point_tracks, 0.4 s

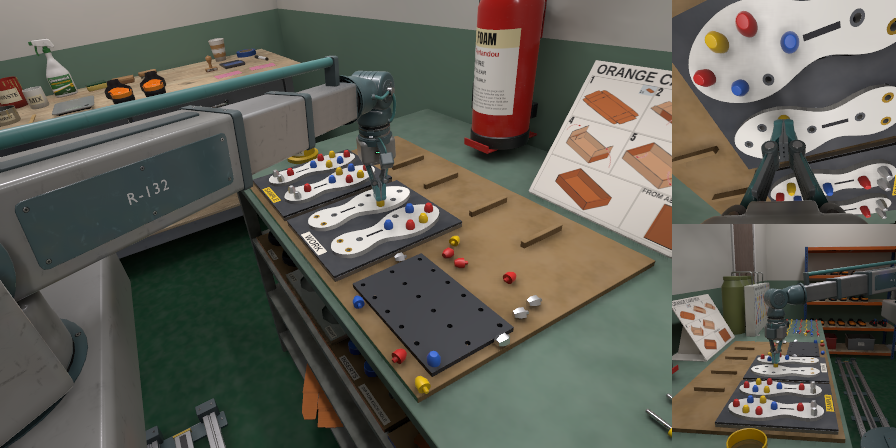R 97 -68 935, 13 83 55, -97 21 -9, 0. Base. Camera 525, -12 -83 -54
0: (374.5, 141.5, 0.869)
1: (383.0, 191.2, 0.936)
2: (374.3, 193.0, 0.934)
base: (0.000, 0.000, 0.000)

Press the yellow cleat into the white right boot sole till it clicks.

0: (374.4, 130.9, 0.858)
1: (388.1, 181.2, 0.925)
2: (367.8, 185.2, 0.921)
